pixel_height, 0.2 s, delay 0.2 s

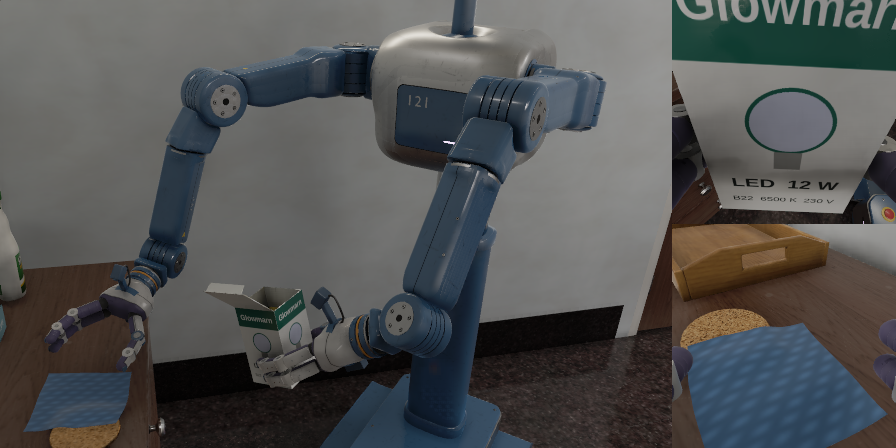R -378 608 824, -31 30 -90, -95 -8 29, 114, tips 0 -66 145, 12 65 146, -12 65 147. L -52 546 749, -73 53 42, 49 -1 87, 66, tips 0 43 145, 12 -40 147, -12 -40 146. Camera 677, 2 40 92, 100 -4 0

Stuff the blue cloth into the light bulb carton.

R083374036499500501501t500500500i500500500m500500500 L284354131500500500485t500494500i500506499m500505500
